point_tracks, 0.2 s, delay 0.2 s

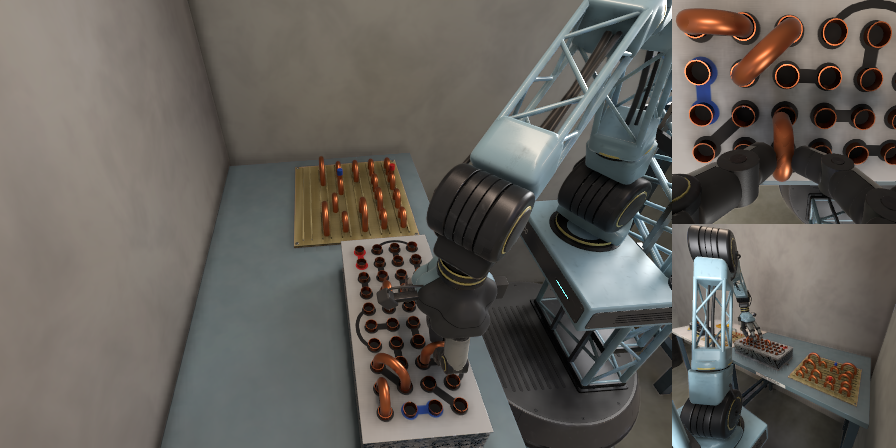R 160 183 609, 4 71 71, -7 -70 71, 8, tips 0 -17 175, 30 95 176, 0 15 178, -30 95 176. Base. Camera 694, -5 -75 -66
0: (451.9, 296.9, 0.524)
1: (440.8, 350.1, 0.599)
2: (436.2, 333.3, 0.619)
3: (0.000, -0.017, 0.175)
4: (0.030, 0.095, 0.176)
5: (0.000, 0.015, 0.178)
6: (-0.030, 0.095, 0.176)
base: (0.000, 0.000, 0.000)

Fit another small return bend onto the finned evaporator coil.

0: (449.9, 294.5, 0.526)
1: (438.3, 345.3, 0.604)
2: (435.2, 333.5, 0.618)
3: (0.000, 0.008, 0.163)
5: (0.000, -0.022, 0.157)
